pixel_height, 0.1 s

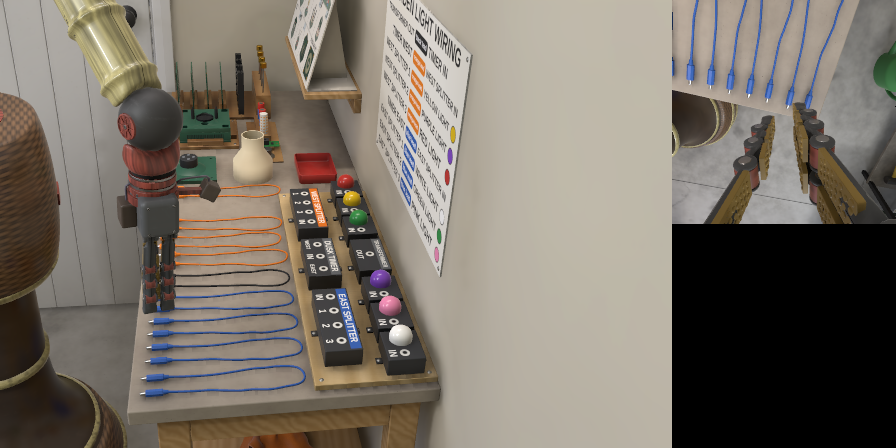R -237 673 913, -5 100 -2, 42 0 -91, 19. Base. Camera 831, 2 51 86, 100 -5 0

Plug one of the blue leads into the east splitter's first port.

R160310134499524500500 B500500500
